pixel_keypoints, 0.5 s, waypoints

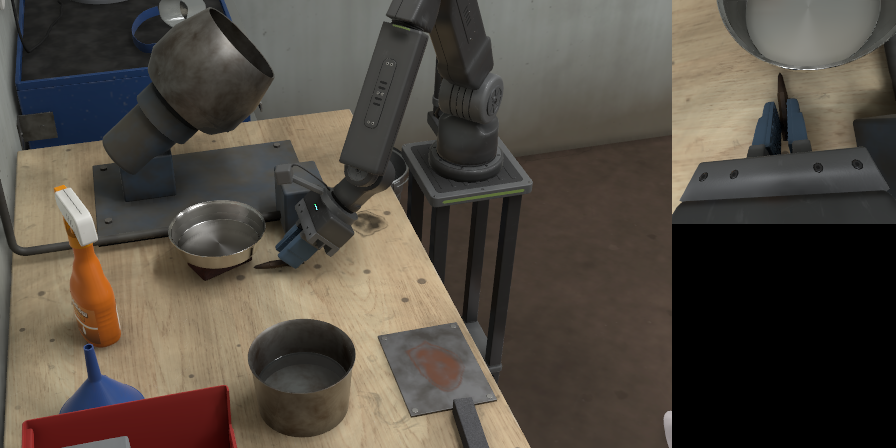R -71 45 1494, -69 67 27, -24 -57 79, 11. Camera 1835, -1 -81 -58

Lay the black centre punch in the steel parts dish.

R523416467470503471467492465
